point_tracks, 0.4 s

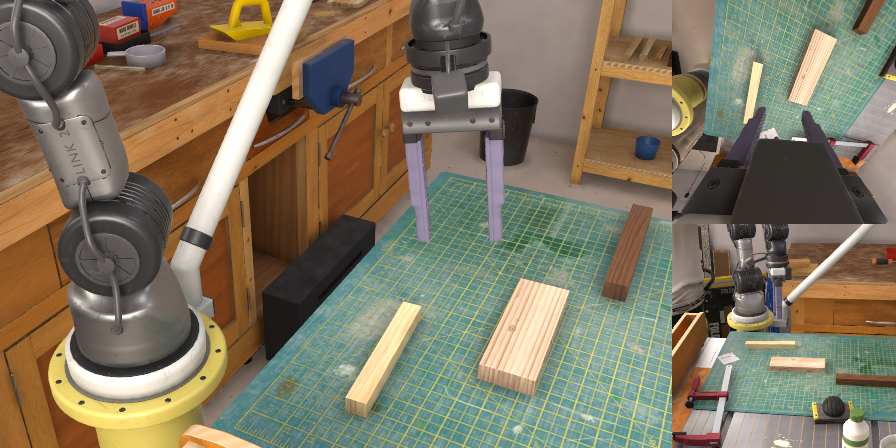R 113 2 672, 13 89 44, 97 -2 -25, 53. Camera 497, 0 -86 -50
0: (450.2, 99.2, 0.618)
1: (418.4, 225.9, 0.681)
2: (499.1, 224.7, 0.662)

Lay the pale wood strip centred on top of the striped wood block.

0: (396.7, 169.4, 0.596)
1: (368.3, 265.9, 0.688)
2: (445.7, 276.2, 0.665)
